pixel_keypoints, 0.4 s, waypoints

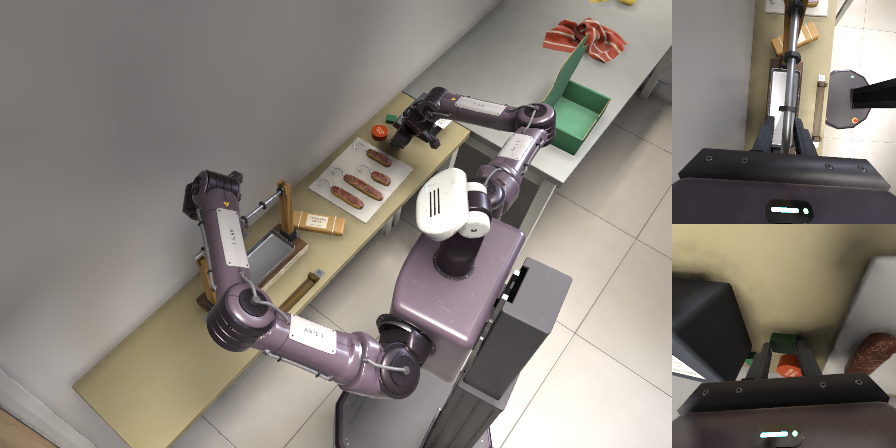R 198 -275 1896, -23 15 96, -56 79 -26, 36. L -235 16 1411, 21 31 93, 77 53 -35, 26. Base. Camera 2230, 2 -56 -83

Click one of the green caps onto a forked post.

R575355500563367497560374502 L383484497409517498395501497 B500500500
